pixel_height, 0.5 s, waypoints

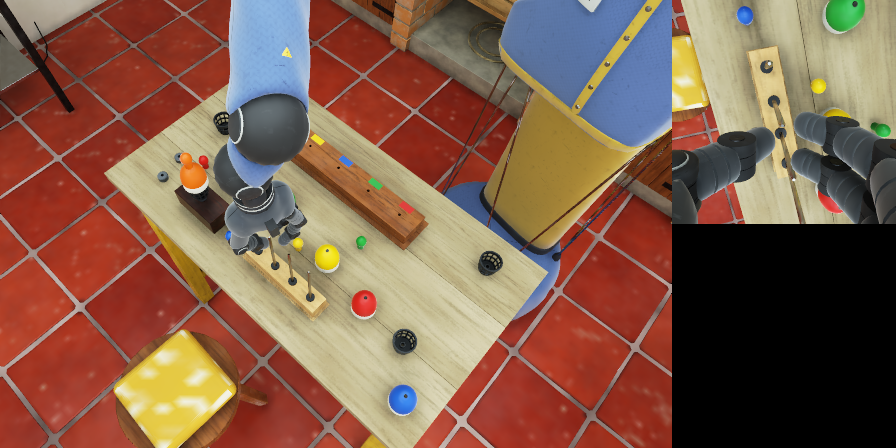R -97 801 400, 3 99 13, 84 -10 54, 12, tips 0 -18 176, 15 17 178, -15 17 178. Base. Camera 992, 2 88 47, 100 -2 0

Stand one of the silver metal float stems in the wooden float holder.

R274256098499501500501t500500500i500500500m500500500 B500500500
